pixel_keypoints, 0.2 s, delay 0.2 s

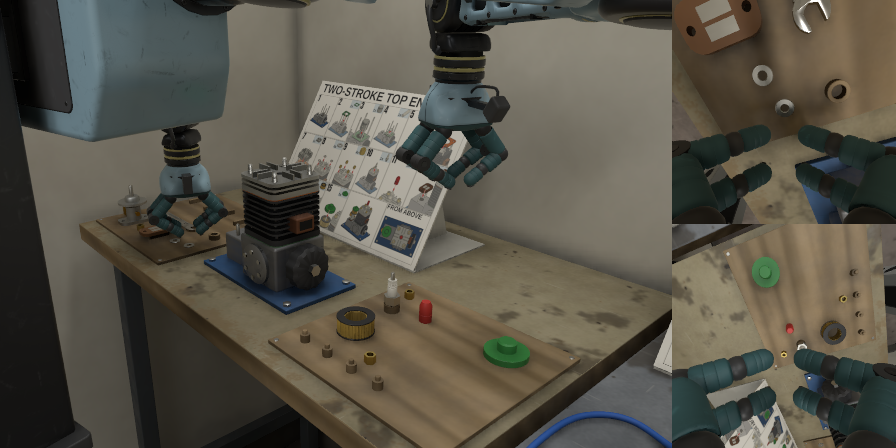R 143 -44 753, 0 94 35, -93 13 -36, 14, tips 19 -15 109, 19 15 109, -19 15 109, -19 -15 109. L -259 22 1063, 0 94 34, 94 -12 33, 19, tips 19 18 109, 19 -18 109, -19 -18 109, -19 18 109. Base. Camera 412, 0 -94 -34

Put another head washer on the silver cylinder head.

R619302500626445501600449499t500500500i500500500m500500500r500500500 L348422504364518503344522505t500500500i500500500m500499500r500500500 B500500500
